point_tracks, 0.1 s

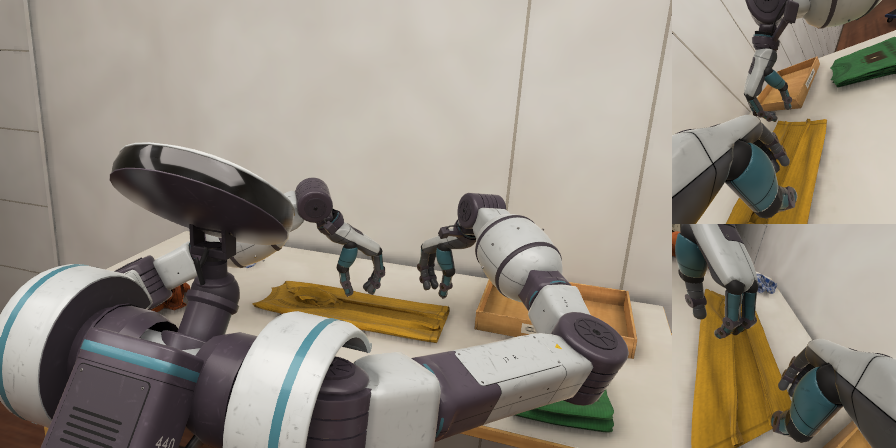R 249 155 1508, -2 96 29, -45 -27 85, 34, tips 22 30 153, 30 85 154, 6 85 154. L 57 153 1469, -3 95 30, -92 9 -38, 34, tips 21 -31 153, 30 -85 155, 6 -85 154. Base. Camera 1487, 3 -95 -30
0: (438.7, 239.5, 1.473)
1: (441.8, 289.3, 1.485)
2: (429.0, 281.5, 1.532)
3: (0.022, 0.030, 0.153)
4: (0.030, 0.085, 0.154)
5: (0.006, 0.085, 0.154)
10: (360.9, 239.1, 1.433)
11: (348.6, 287.6, 1.458)
12: (368.9, 284.7, 1.479)
13: (0.021, -0.031, 0.153)
14: (0.030, -0.085, 0.155)
15: (0.006, -0.085, 0.154)
base: (0.000, 0.000, 0.000)

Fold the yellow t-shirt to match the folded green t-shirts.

0: (439.6, 238.9, 1.478)
1: (443.7, 288.4, 1.492)
2: (429.0, 281.0, 1.535)
4: (0.030, 0.086, 0.154)
10: (372.8, 240.1, 1.427)
11: (359.9, 288.4, 1.455)
12: (381.2, 286.3, 1.470)
13: (0.021, -0.030, 0.153)
15: (0.006, -0.086, 0.154)
